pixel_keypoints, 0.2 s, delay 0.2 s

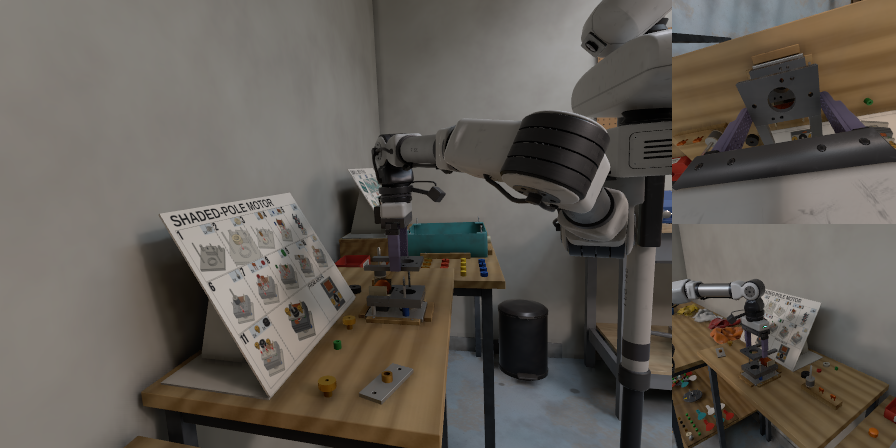R 132 73 795, 7 99 13, -32 15 -94, 94. Base. Camera 304, -7 -99 -13

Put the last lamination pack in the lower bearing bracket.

R560468503566545498558563509 B500500500
